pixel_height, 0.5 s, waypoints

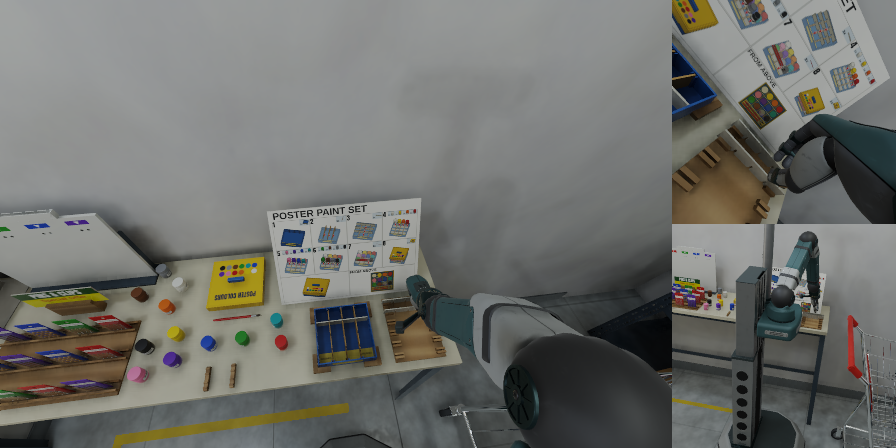R 223 751 321, 21 98 2, -11 0 99, 12, tips 15 33 125, 21 60 125, 4 61 125. Base. Head 83 52. Camera 825, 0 78 62, 100 0 0

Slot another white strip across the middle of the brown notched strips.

R415300074500500500499t500500500i500500500m500500500 B506500500
